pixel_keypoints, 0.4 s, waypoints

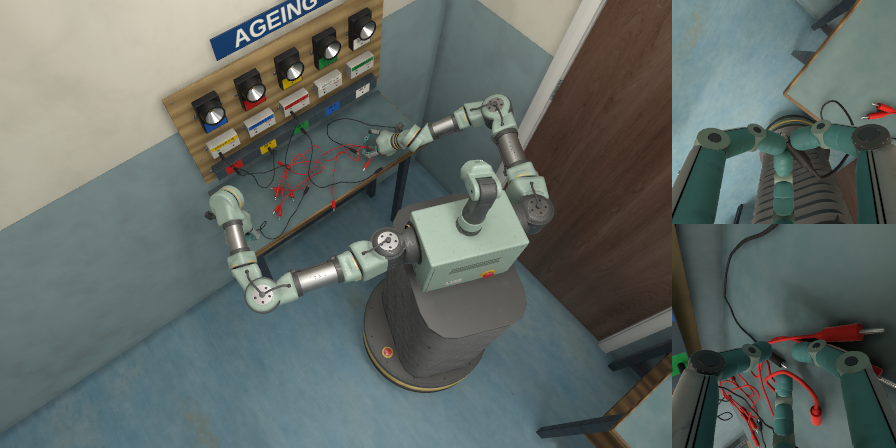R 122 -297 1790, -63 -1 78, 29 93 24, 25, tips 0 -22 146, 16 8 146, -18 10 146. L -297 46 1509, 3 45 89, -25 -86 44, 5, tips 0 15 131, 6 -4 131, -8 -5 132. Base. Camera 2298, -3 -45 -89

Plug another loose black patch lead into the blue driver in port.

R564385468538378465540390468t500503501i500501501m501499500 L426448534432473530431479533t500482484i498514493m509515487 B500500500
